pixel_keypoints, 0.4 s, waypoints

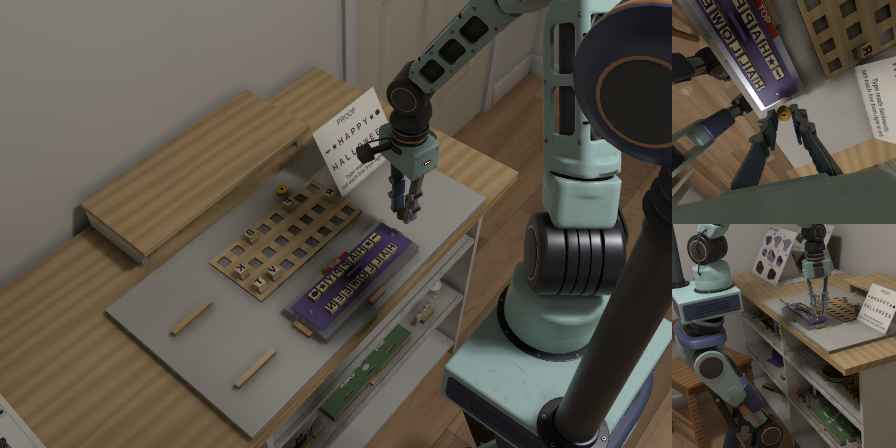R 127 -32 1341, 2 65 76, -58 -61 54, 24. Base. Camera 1095, -2 -66 -76

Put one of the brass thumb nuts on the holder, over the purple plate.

R561421494566493499549485489 B500500500
